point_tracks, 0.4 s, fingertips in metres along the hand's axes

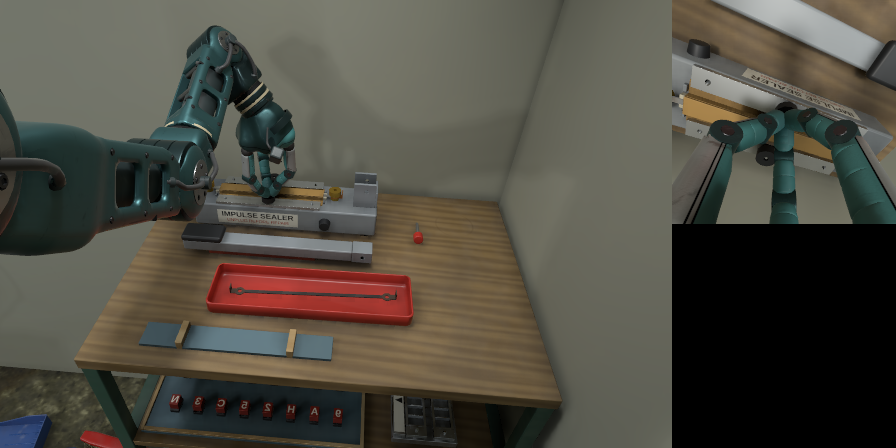R -121 -65 840, -3 77 64, -98 -16 14, 0, tips 0 -7 153, 7 4 153, -7 4 153. Base. Camera 574, 4 -78 -63
0: (263.7, 126.4, 0.764)
1: (273.3, 187.4, 0.839)
2: (262.6, 185.8, 0.841)
3 thumb: (0.000, -0.007, 0.153)
4 index: (0.007, 0.004, 0.153)
5 middle: (-0.007, 0.004, 0.153)
base: (0.000, 0.000, 0.000)

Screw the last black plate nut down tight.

0: (262.8, 125.2, 0.760)
1: (272.6, 186.6, 0.835)
2: (261.9, 185.0, 0.838)
3 thumb: (0.000, 0.002, 0.149)
4 index: (-0.002, -0.001, 0.148)
5 middle: (0.002, -0.001, 0.148)
